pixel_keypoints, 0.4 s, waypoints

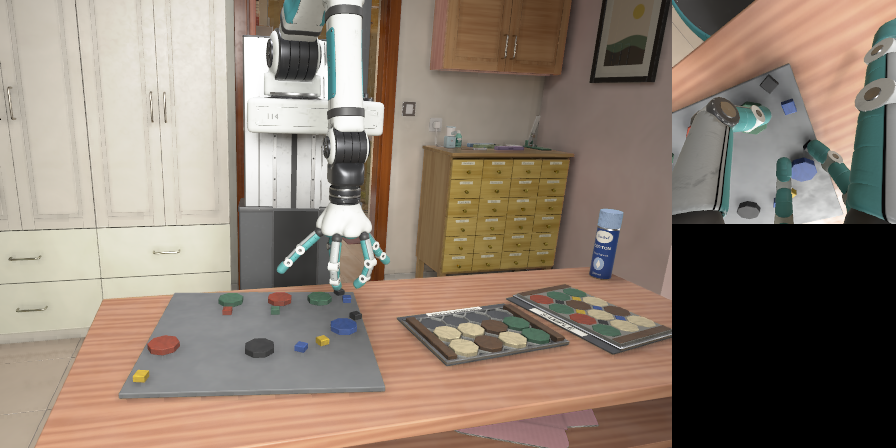R 12 102 962, -3 97 26, 34 25 -91, 54, tips 0 -35 147, 110 -36 132, 21 29 147, -21 28 146, -112 -36 130. Base. Camera 412, 4 -97 -26

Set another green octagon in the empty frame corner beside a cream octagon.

R485489514478566516490587512t500500500i503499497m500500500r500500500l500500500 B500500500
